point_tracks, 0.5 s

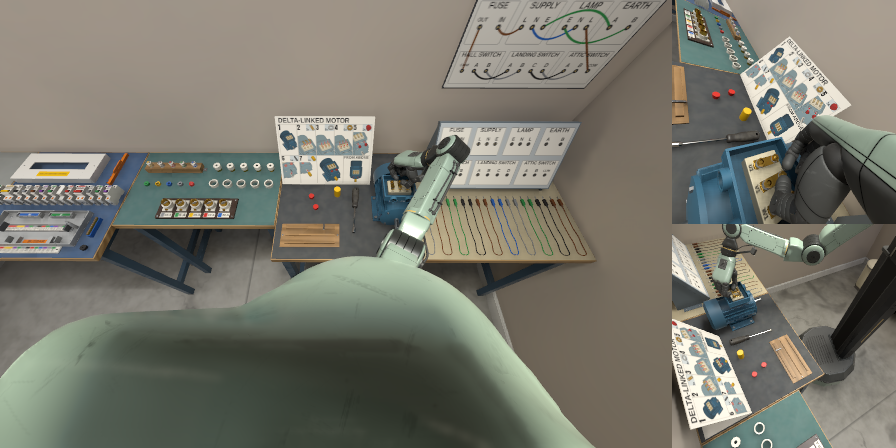R 247 -164 919, 2 51 86, -61 -68 41, 3, tips 23 40 127, 25 71 131, 8 53 91, -14 49 81. Base. Camera 914, 0 -48 -88
0: (406.0, 157.7, 0.816)
1: (400.8, 182.5, 0.915)
2: (396.6, 178.9, 0.924)
3: (0.023, 0.040, 0.127)
4: (0.025, 0.071, 0.131)
5: (0.008, 0.053, 0.091)
6: (-0.014, 0.049, 0.081)
base: (0.000, 0.000, 0.000)

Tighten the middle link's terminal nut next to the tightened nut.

0: (406.1, 157.8, 0.816)
1: (400.6, 182.3, 0.915)
2: (396.9, 179.1, 0.923)
3: (0.012, 0.048, 0.128)
4: (0.034, 0.064, 0.130)
5: (0.008, 0.053, 0.090)
